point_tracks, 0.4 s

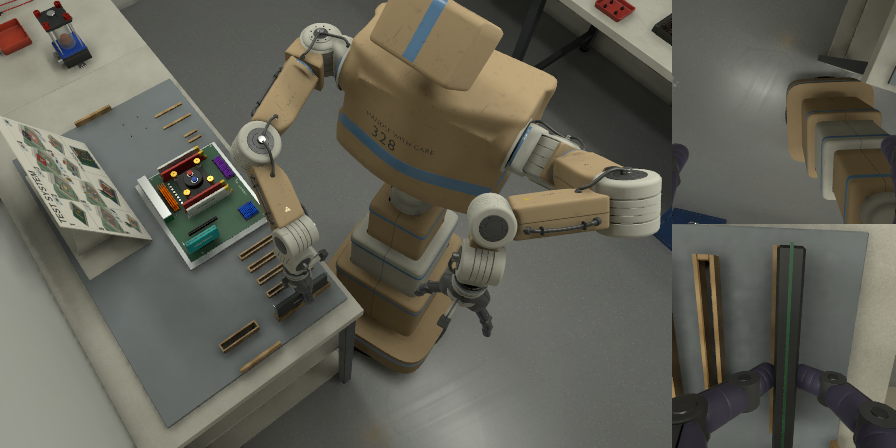R -89 174 1399, 1 47 88, 60 70 -38, 7, tips 0 -12 145, 0 12 146. L 227 169 1073, 0 47 88, -83 -49 26, 126, tips 0 75 146, 0 -74 147. Base. Camera 1388, 0 -47 -88
0: (296.6, 273.4, 1.293)
1: (296.8, 287.7, 1.404)
2: (303.0, 295.8, 1.394)
3: (0.000, -0.012, 0.145)
4: (0.000, 0.012, 0.146)
10: (464.4, 287.8, 0.967)
11: (419.0, 290.7, 1.092)
12: (485.9, 330.3, 1.054)
13: (0.000, 0.075, 0.146)
14: (0.000, -0.074, 0.147)
base: (0.000, 0.000, 0.000)

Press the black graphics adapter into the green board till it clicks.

0: (291.9, 261.0, 1.256)
1: (293.4, 277.8, 1.365)
2: (298.1, 283.9, 1.358)
3: (0.000, 0.012, 0.132)
4: (0.000, -0.023, 0.124)
10: (464.4, 287.8, 0.967)
11: (419.1, 290.7, 1.092)
12: (486.0, 330.3, 1.054)
